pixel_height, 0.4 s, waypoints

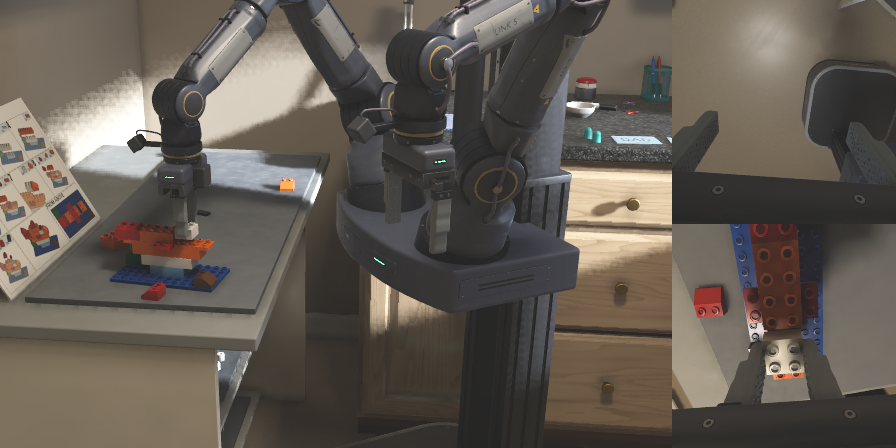R -258 519 1400, 1 100 0, 22 0 97, 30. L 108 391 1054, 0 100 0, -41 0 91, 110. Base. Camera 632, 0 34 94, 100 -1 0

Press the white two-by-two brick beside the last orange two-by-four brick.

R185226110500500501470 L413227241 B500500500
